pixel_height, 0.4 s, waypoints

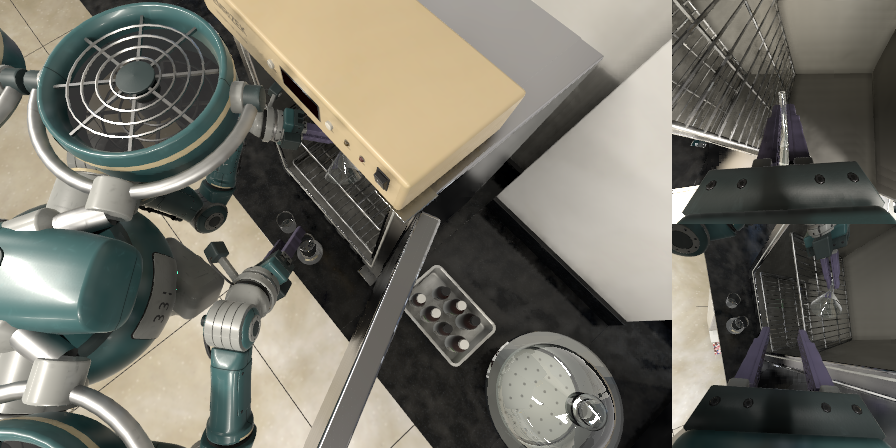R -102 628 165, 19 71 68, 77 -54 34, 41. L -1 673 406, 93 37 2, 37 -93 4, 8. Camera 1112, -2 95 30, 100 2 0

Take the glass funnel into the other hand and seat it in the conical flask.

R284215483513481481489 L322155415447497503492
